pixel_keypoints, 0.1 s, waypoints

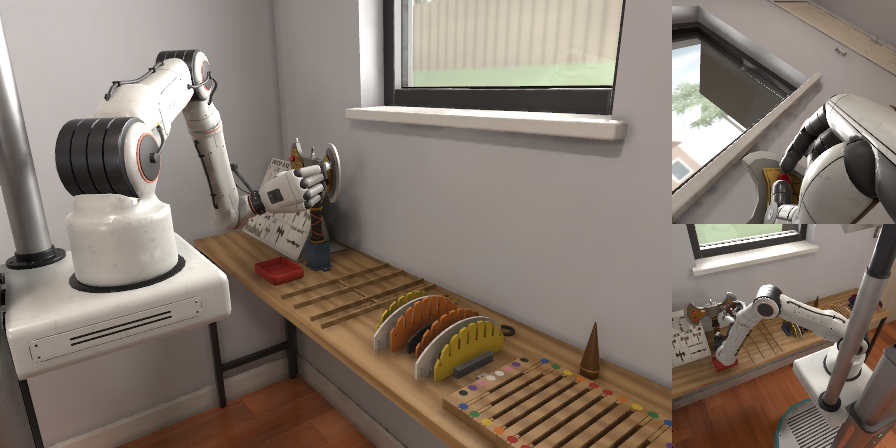R -27 -156 1315, 78 -42 47, 51 -2 -86, 4, tips 24 48 155, 25 82 158, 9 64 89, -14 61 79, -32 60 72. Base. Camera 555, -4 -96 -29

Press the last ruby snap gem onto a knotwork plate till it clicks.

R453437500488413498490411503t500501499i500500499m500500500r499500500l501500500 B499501500
